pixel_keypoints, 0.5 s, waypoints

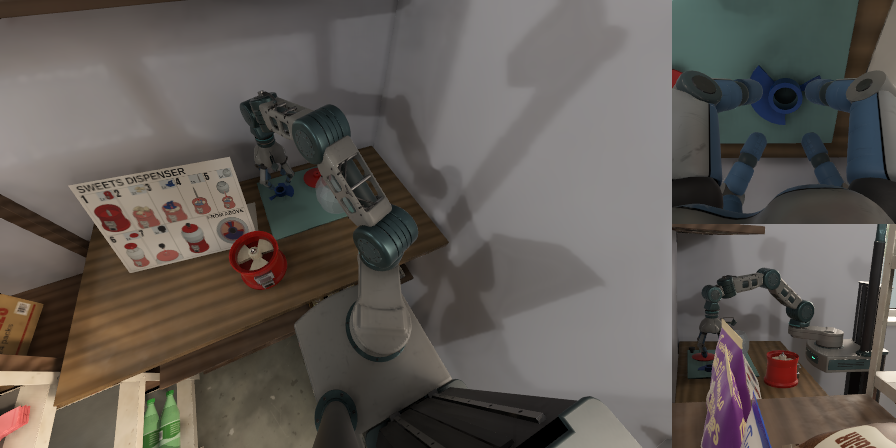R -224 -173 855, 1 57 82, -92 -32 23, 62, tips 0 -41 158, 40 0 157, 0 41 157, -40 0 157. Base. Camera 707, 0 -56 -83

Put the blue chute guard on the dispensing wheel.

R437412568453451561434442562i500500500m500500499r500500500 B500500500
